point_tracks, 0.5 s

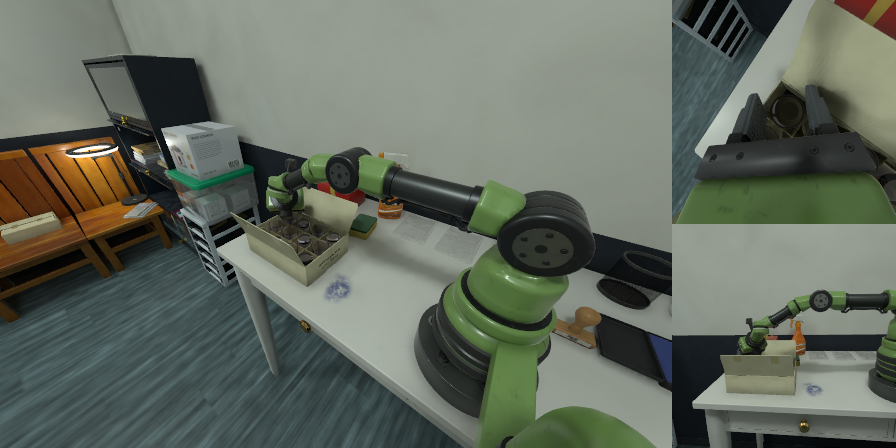R -140 -48 692, -8 19 98, 99 -6 9, 49. Camera 1187, 0 -84 -55
0: (282.9, 194.6, 0.575)
1: (276.8, 207.5, 0.689)
2: (300.2, 206.3, 0.695)

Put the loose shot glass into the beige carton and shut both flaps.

0: (278.2, 159.4, 0.526)
1: (272.5, 179.7, 0.640)
2: (297.6, 178.7, 0.647)
